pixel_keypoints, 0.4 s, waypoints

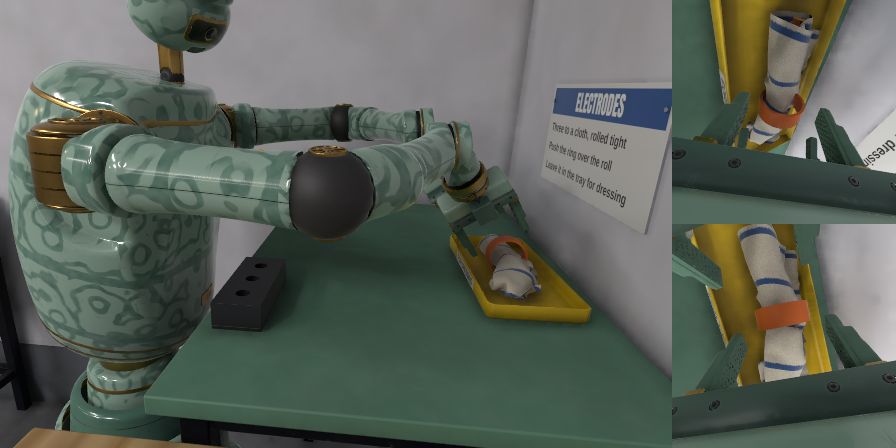R 280 21 771, 55 64 53, 83 -49 -25, 85. L 272 -8 838, 55 83 -6, 80 -54 -26, 72. Base. Camera 1184, 3 -95 -30

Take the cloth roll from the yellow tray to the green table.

R662454505637540515698522521 L635407488678488504625507498 B500500500
